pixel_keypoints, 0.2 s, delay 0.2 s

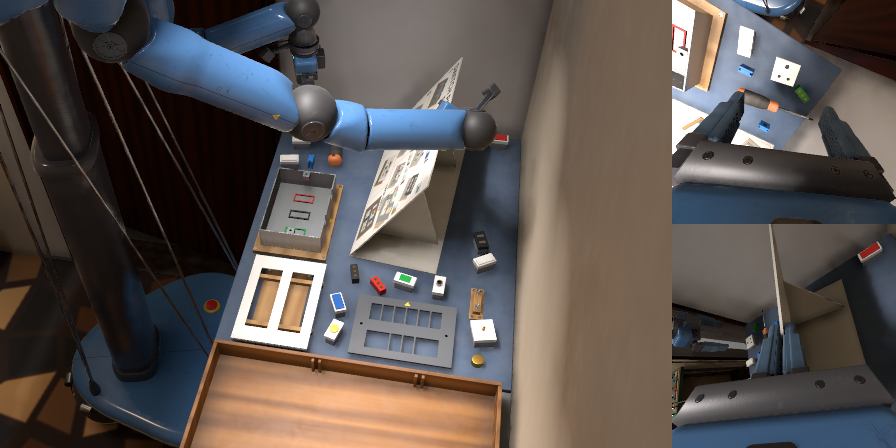R 226 -223 1714, -15 -22 96, 84 49 24, 7. L -72 -309 1912, 0 66 75, -14 -74 65, 94. Base. Camera 2214, 0 -66 -75

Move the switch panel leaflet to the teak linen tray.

R623344495602333496609340495 L467241500 B500500500
